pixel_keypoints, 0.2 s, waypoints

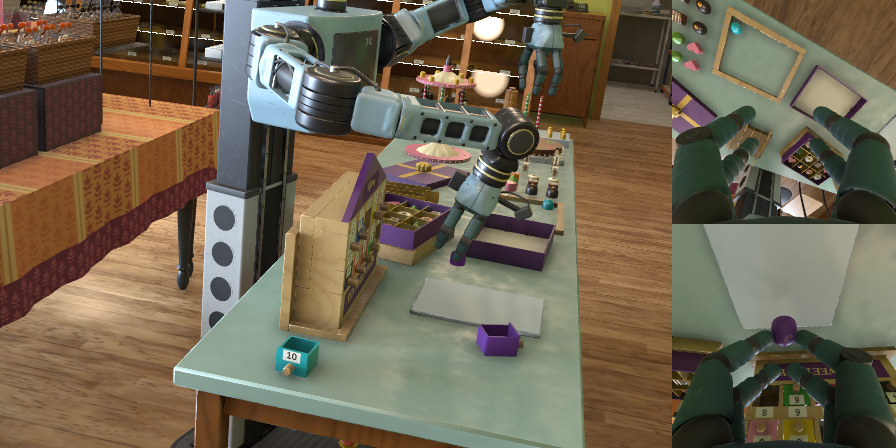R 196 36 1452, -40 83 40, -32 28 -90, 19, tips 19 -17 131, 19 18 131, -19 11 129, -19 -11 129. L 435 -297 1836, -8 95 32, 19 33 -93, 54, tips 19 36 131, 19 -35 131, -19 -35 131, -19 36 131. Base. Camera 582, 9 -94 -32

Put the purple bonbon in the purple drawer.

R635463462600552454600561462t500505499i500492497m500500500r500500500 L708210500705298501693289498t500499499i500500500m500499500r500499500 B500500500
